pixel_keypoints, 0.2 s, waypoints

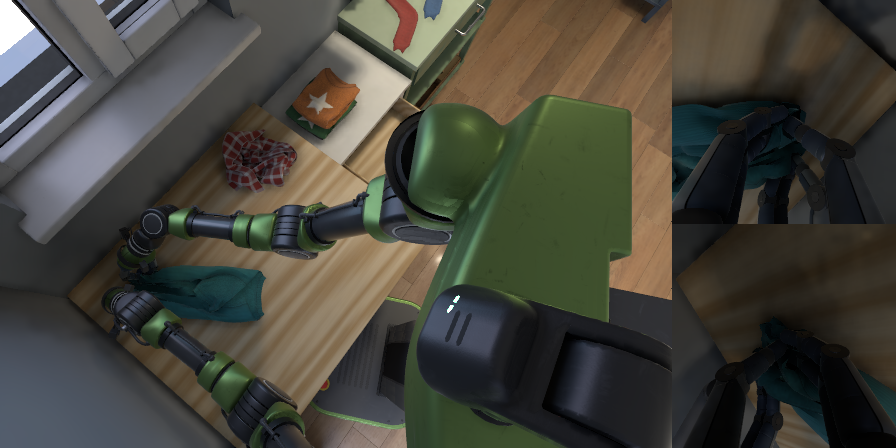R -530 137 1118, -31 51 81, 72 -43 54, 0, tips 0 -5 145, 12 5 147, -12 4 147. L -530 203 1098, -21 15 97, -93 -32 -15, 0, tips 0 6 145, 12 -4 146, -12 -5 146. Base. Camera 1918, 3 -28 -96

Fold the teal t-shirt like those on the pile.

R301544500t500526484i500479488m500479488 L288615500296610499307615500t500476486i500520489m500520489 B499500500
